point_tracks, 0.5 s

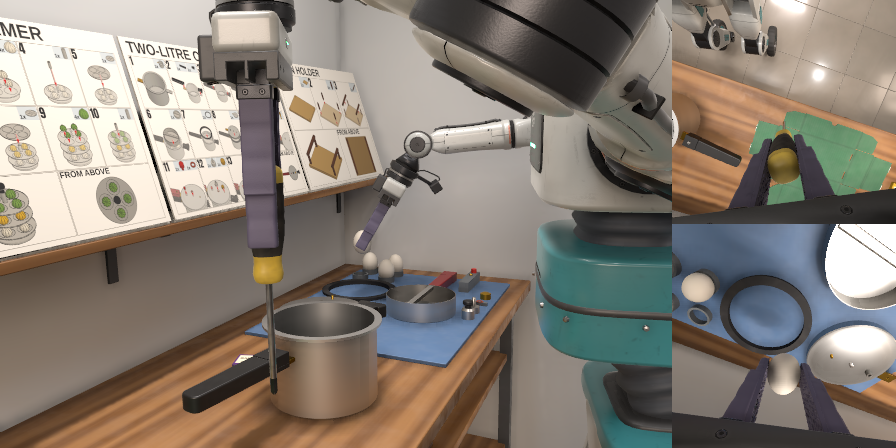R 64 42 1381, -47 86 21, -13 17 -98, 41. L -60 4 499, 3 99 16, 0 16 -99, 29. Base. Camera 412, -3 -99 -16
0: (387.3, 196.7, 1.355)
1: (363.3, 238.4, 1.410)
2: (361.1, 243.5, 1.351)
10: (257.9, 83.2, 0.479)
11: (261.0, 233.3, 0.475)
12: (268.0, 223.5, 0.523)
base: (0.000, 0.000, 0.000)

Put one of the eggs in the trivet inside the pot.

0: (378.9, 196.7, 1.234)
1: (348.2, 245.6, 1.256)
2: (359.4, 250.5, 1.202)
10: (257.8, 82.6, 0.480)
11: (263.1, 229.6, 0.489)
12: (266.0, 225.6, 0.509)
